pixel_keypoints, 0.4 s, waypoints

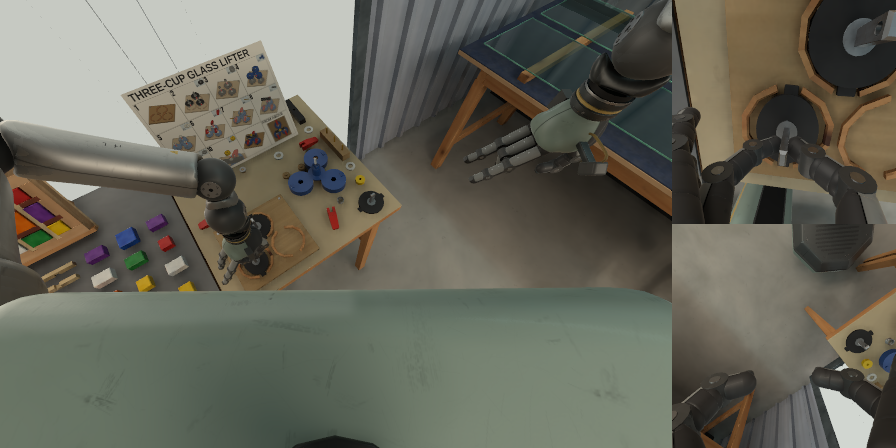R 356 -101 486, 0 43 90, -100 1 -1, 45, tips 0 -32 129, 23 101 131, 0 31 130, -23 101 131. L -233 92 704, -7 48 88, 81 -48 33, 2, tips 0 11 144, 23 -81 144, 0 -9 146, -23 -89 140. Base. Camera 728, 0 -42 -91

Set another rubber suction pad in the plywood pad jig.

R736346500699420500667420500t500500500i500503497m500500500r500503497 L405520502421544503410552499t500505500i500500500m500494500r500499499 B500500500
